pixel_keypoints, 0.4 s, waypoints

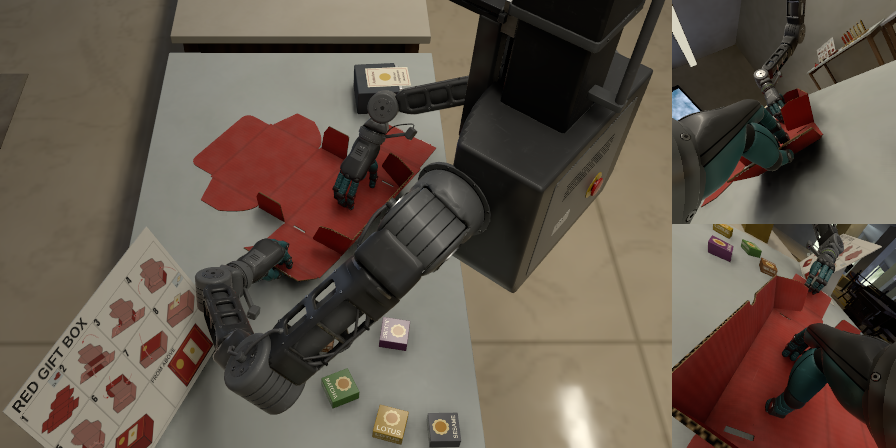R 59 -73 1879, 2 67 74, -64 58 -50, 74, tips 16 3 124, 21 91 125, 4 93 125, -12 91 122. L -115 95 1694, 29 25 93, -52 85 -7, 1, tips 17 -40 123, 22 -56 127, 4 -54 116, -12 -54 116. Base. Camera 1416, 1 -64 -77

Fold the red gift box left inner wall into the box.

R525409506539444507512482505t499493499i500500500m500514502r500500500 L433521489451544490455536490t497498499i498511496m501513494r502515490 B500500500
